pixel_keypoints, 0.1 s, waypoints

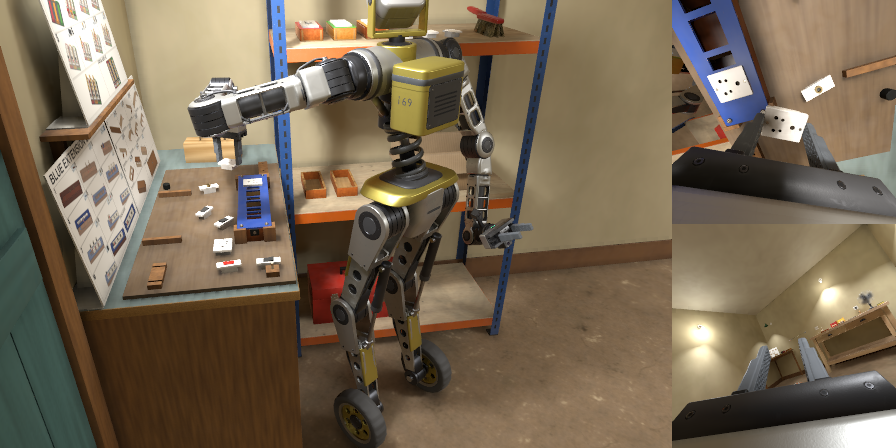R 536 21 1495, 43 -8 -90, -78 48 -41, 40. L -318 -193 1553, 0 88 47, -94 -16 30, 54. Base. Camera 1504, -1 -88 -47

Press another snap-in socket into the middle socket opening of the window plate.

L388343472381405464403402483 B500500500
